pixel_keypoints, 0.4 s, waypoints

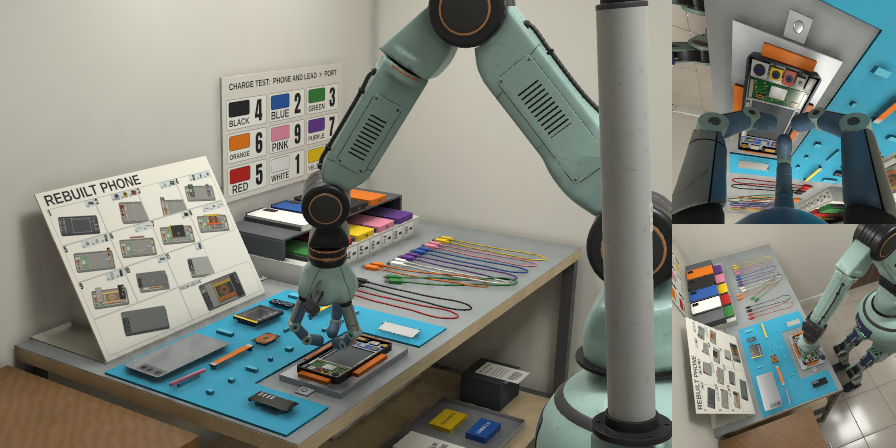R -10 191 1462, 2 91 42, -70 -29 65, 18, tips 0 -17 133, 15 9 133, -15 9 132. Base. Camera 614, 1 -96 -26

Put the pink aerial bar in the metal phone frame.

R434578492440691482433673491t500501500i500500500m500500500 B500500500
